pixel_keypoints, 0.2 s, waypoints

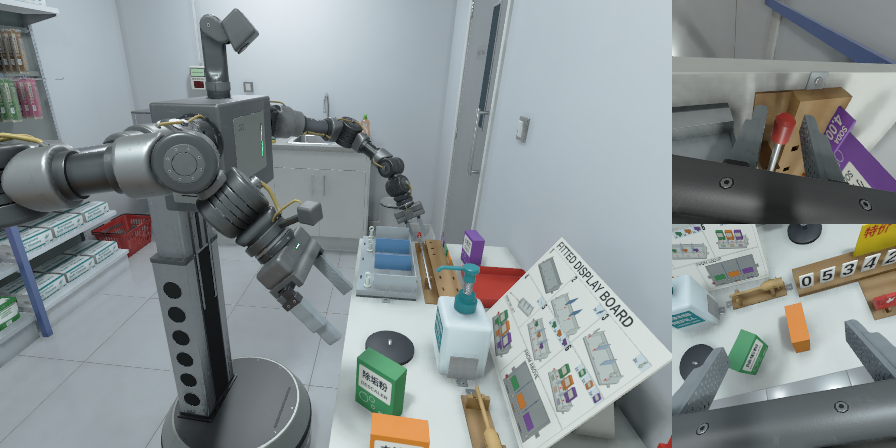R 2 121 539, 68 72 17, -17 37 -91, 110. L 326 42 1462, 42 90 9, 88 -38 -27, 32. Base. Camera 607, 1 -93 -38

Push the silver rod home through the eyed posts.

R443537500 L569473500584513503579516497 B500500500
